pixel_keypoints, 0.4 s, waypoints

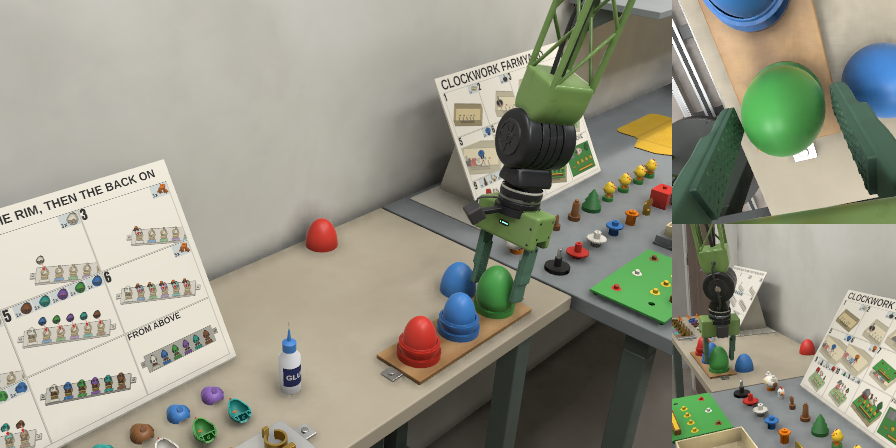R 252 100 1220, -17 93 33, -64 -36 68, 67. Base. Camera 699, 1 -88 -47

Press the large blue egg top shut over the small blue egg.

R678442480680568481639534485 B500500500
